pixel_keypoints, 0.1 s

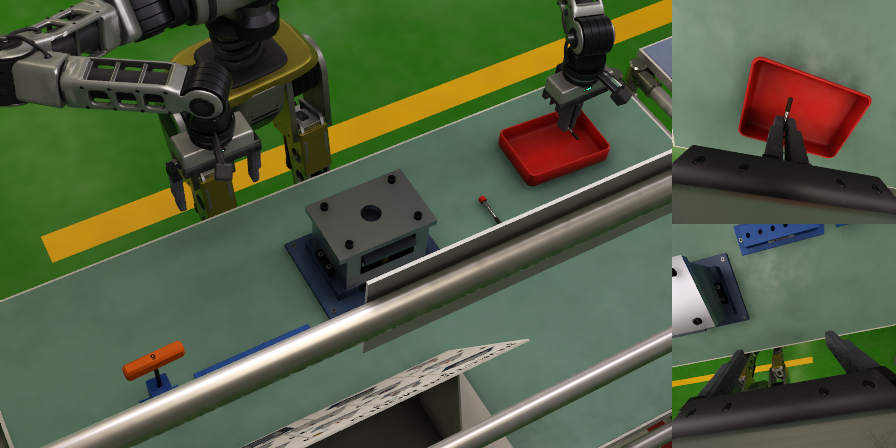R -179 -56 1583, -2 60 80, -87 38 -31, 110. L 416 -183 1885, -2 60 80, -87 39 -32, 5. Base. Camera 2374, 2 -60 -80

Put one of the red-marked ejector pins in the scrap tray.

R376364500 L741279502723353502731347501
